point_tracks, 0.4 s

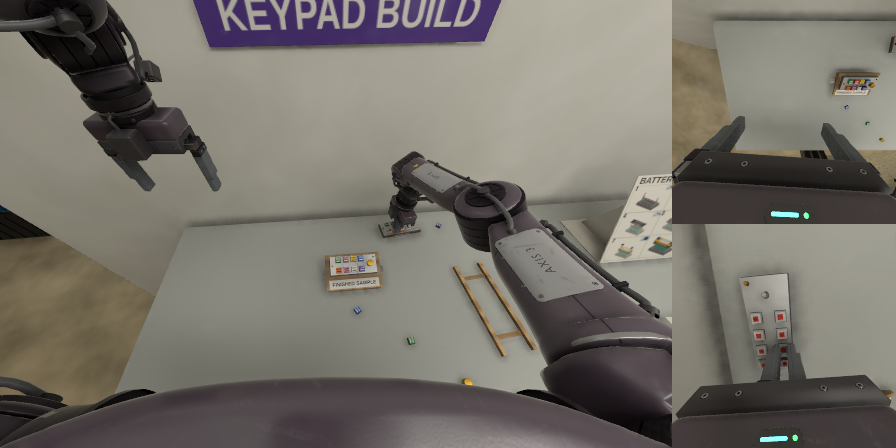R 226 13 832, 0 62 78, 20 77 -61, 9. L -275 -73 395, 0 63 78, 100 0 0, 110. Base. Head 0 51. Camera 695, 0 -63 -78
0: (403.4, 204.4, 0.739)
1: (394.3, 223.6, 0.841)
2: (397.2, 229.7, 0.823)
10: (131.2, 113.3, 0.302)
11: (216.3, 181.8, 0.395)
12: (142.7, 181.8, 0.395)
base: (0.000, 0.000, 0.000)
head: (0.001, 0.896)

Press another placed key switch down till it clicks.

0: (410.5, 201.9, 0.738)
1: (400.5, 221.4, 0.841)
2: (403.5, 227.6, 0.823)
10: (134.6, 112.1, 0.304)
11: (218.2, 180.7, 0.398)
12: (144.9, 180.6, 0.398)
base: (0.001, 0.000, 0.000)
